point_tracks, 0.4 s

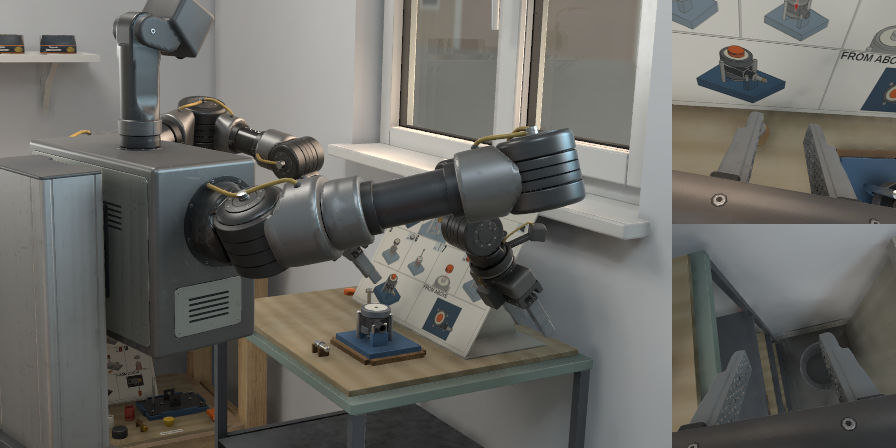R 316 158 1611, 53 72 45, 46 20 -86, 60. L 69 100 2009, 57 73 37, 34 21 -92, 36. Base. Camera 631, 2 -98 -21
0: (497.3, 268.7, 1.557)
1: (515.7, 314.0, 1.645)
2: (547.2, 328.0, 1.576)
10: (335.5, 229.0, 1.964)
11: (374.7, 276.2, 1.983)
12: (364.4, 269.0, 2.035)
base: (0.000, 0.000, 0.000)

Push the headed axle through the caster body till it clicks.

0: (497.3, 268.8, 1.557)
1: (515.8, 314.1, 1.646)
2: (547.2, 328.1, 1.577)
10: (334.7, 230.1, 1.986)
11: (373.8, 276.3, 2.006)
12: (363.4, 269.2, 2.057)
